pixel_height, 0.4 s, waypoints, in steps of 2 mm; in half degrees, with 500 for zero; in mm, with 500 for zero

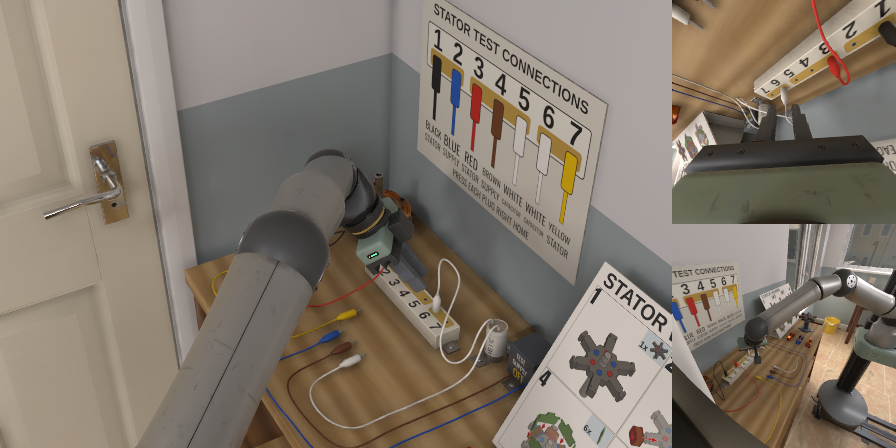R 111 942 1105, 59 81 -6, 14 -4 99, 21. Camera 1859, -1 60 80, 100 2 0

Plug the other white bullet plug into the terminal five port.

R399270472542538487500
